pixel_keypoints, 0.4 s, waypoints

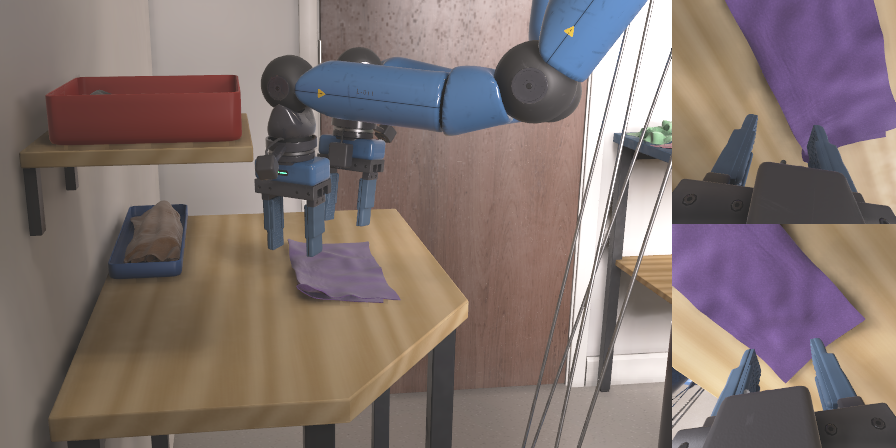R 15 -14 1330, -9 98 16, -87 -15 46, 53. L -58 26 1187, 2 95 31, 87 14 -46, 53. Base. Camera 402, 0 -96 -27

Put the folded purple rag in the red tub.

R536375489547496482510483496 L453399517479528509441512524 B500500500
